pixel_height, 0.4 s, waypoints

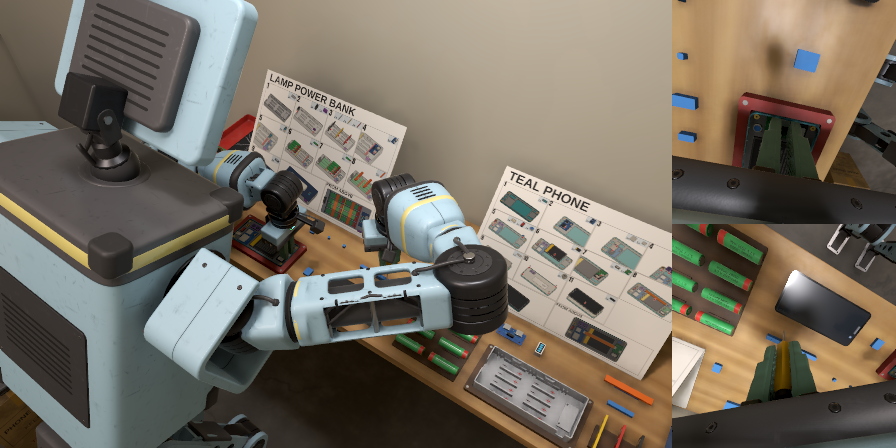R 101 936 724, 0 100 1, -100 0 -8, 13. L -131 1047 849, -3 100 2, -58 0 -81, 8. Base. Camera 1075, -1 75 67, 100 1 0

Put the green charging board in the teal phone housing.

R387263138500500500487 L286251026500500500504 B500500500
